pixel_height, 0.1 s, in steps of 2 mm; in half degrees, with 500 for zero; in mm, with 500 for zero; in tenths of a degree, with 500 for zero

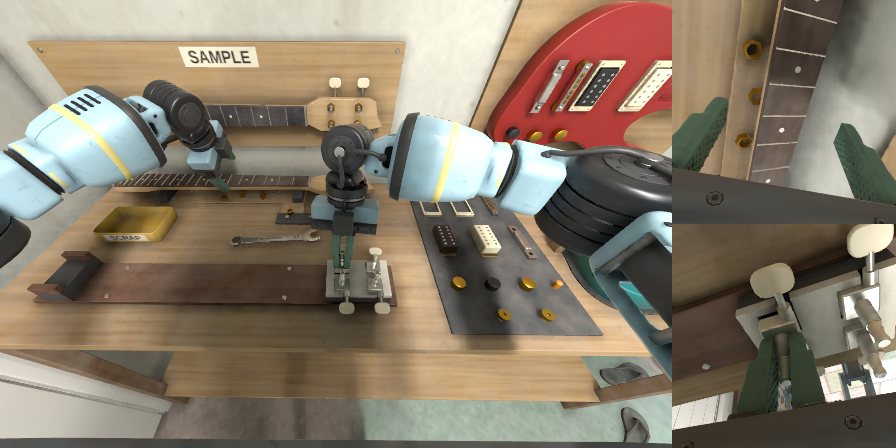R 12 377 265, -4 94 -34, 99 0 -12, 10. L -284 349 525, 0 91 41, 1 -41 91, 85. Base. Camera 1296, 0 72 69, 100 0 0

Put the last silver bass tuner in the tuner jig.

R341260457500500500490 B500500500
